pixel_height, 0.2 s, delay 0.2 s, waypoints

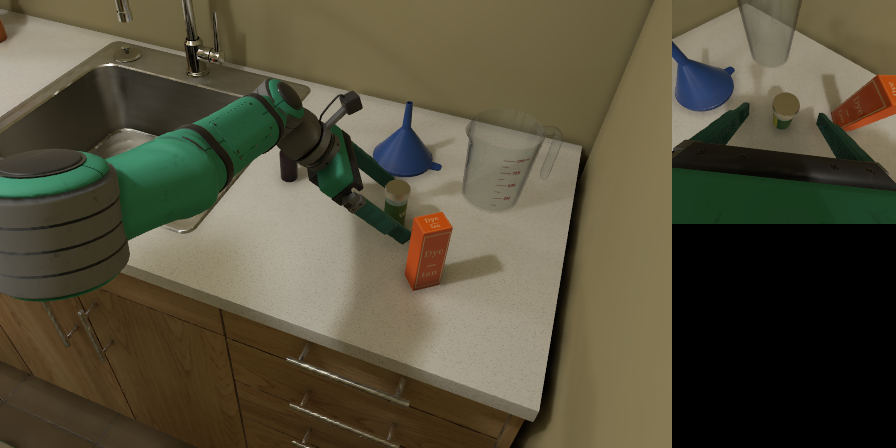R 110 637 696, 70 71 10, 14 0 -99, 126. Camera 678, 2 70 71, 100 -2 0

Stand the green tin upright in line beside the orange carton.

R395207037500499499500
